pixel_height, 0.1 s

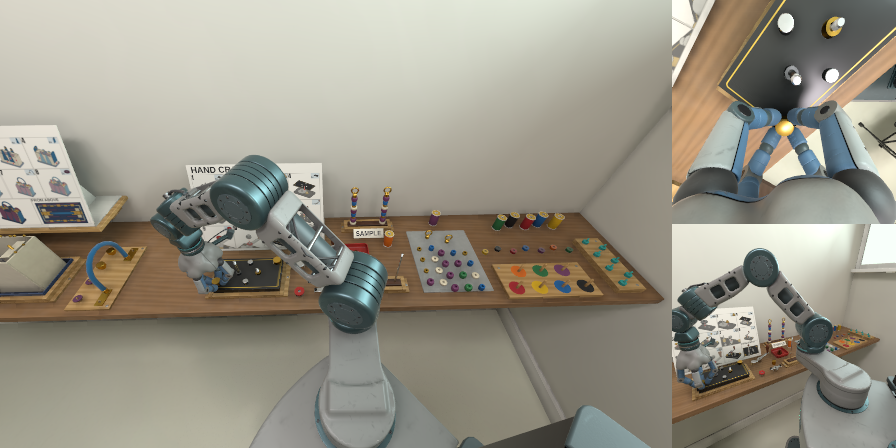R -359 689 450, 3 100 3, -2 3 -100, 19, tips 0 -18 156, 20 0 156, 0 19 157, -18 0 156. Base. Head -43 45. Camera 743, 0 71 71, 100 0 0

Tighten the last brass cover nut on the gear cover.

R215280055501532501485t500516492i476500487m500475485r523500487 B500500500
